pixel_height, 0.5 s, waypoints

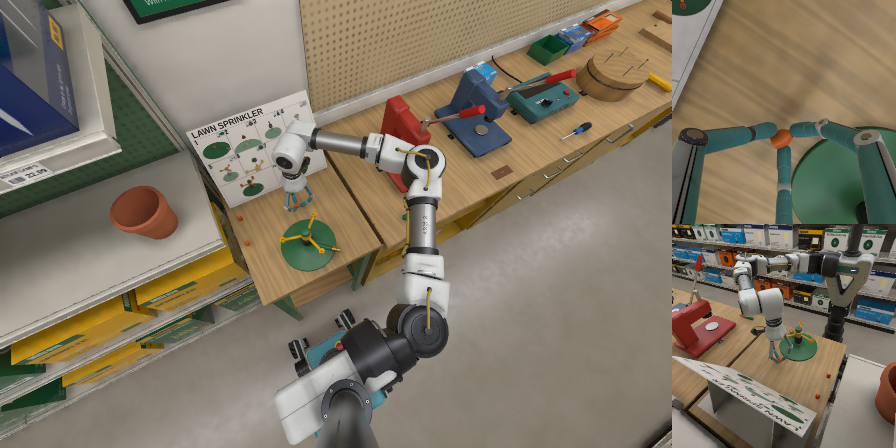R -145 864 479, -5 100 0, 51 3 -86, 16, tips 0 -15 199, 12 7 199, -13 8 199. Camera 906, 0 91 42, 100 0 0

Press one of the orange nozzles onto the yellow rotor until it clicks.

R299200043510428472485t500505499i496498499m506495498
